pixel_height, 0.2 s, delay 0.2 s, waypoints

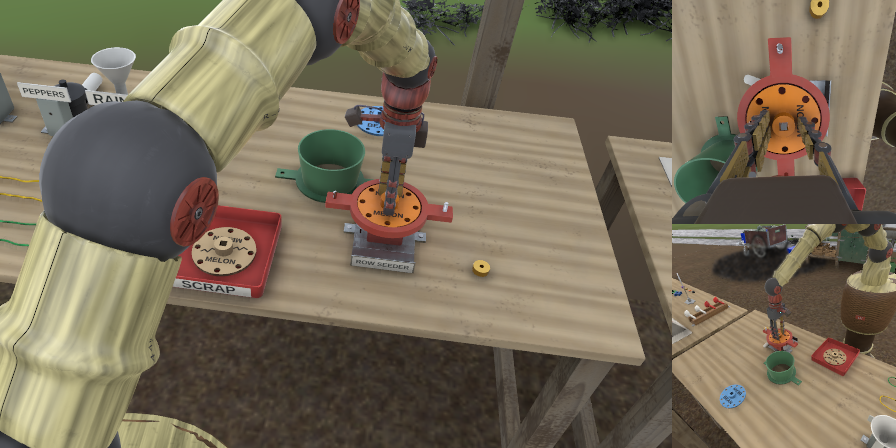R 140 725 805, 1 100 -1, -12 -1 -99, 44. Camera 829, 4 71 71, 100 -5 0

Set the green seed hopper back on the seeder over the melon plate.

R389186123500500501488
